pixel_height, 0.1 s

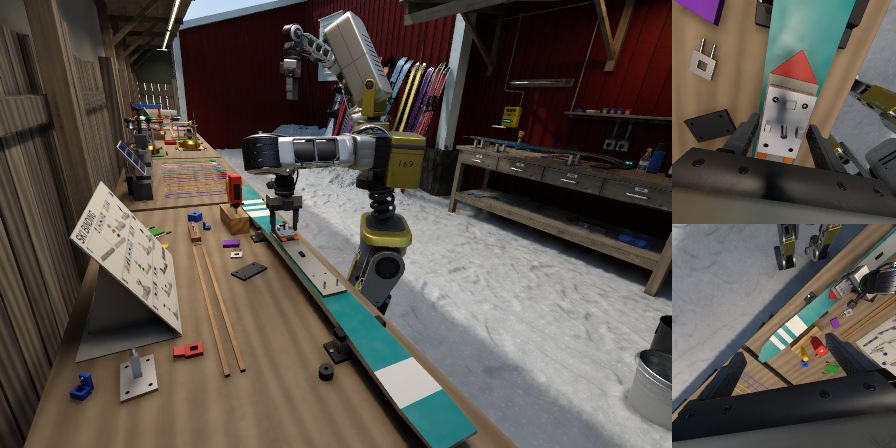R -167 -2 1329, 0 100 0, -4 0 -100, 110. L -153 419 1027, 0 100 0, 88 0 47, 65. Base. Camera 515, 2 36 93, 100 -6 0

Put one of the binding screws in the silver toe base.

L283226100500500500507 B500500500
